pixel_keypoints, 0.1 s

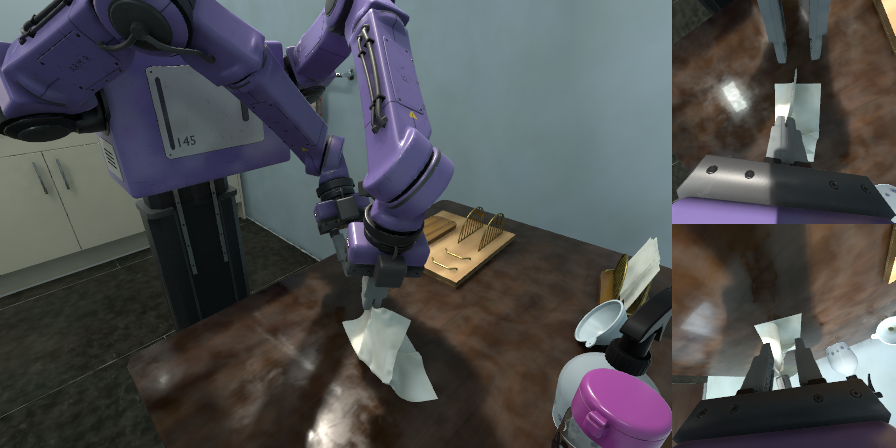R 41 73 592, 29 95 -14, 95 -26 20, 31. L 51 106 491, -11 75 65, 99 5 11, 2. Base. Camera 419, -1 -89 -45

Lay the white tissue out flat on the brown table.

R502468498 L552517500540608499529607500 B500500500
